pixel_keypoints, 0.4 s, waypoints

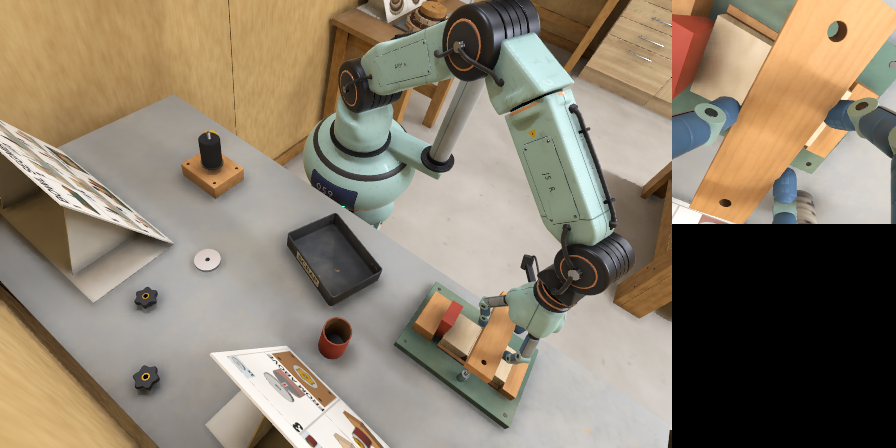R 317 207 725, -15 62 77, 79 54 -28, 60, tips 0 -40 146, 31 19 146, -32 19 147. Base. Camera 1609, 16 -61 -77

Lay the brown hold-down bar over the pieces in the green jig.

R694624522645650516676683522t500510498i497495499m504493499 B500500500
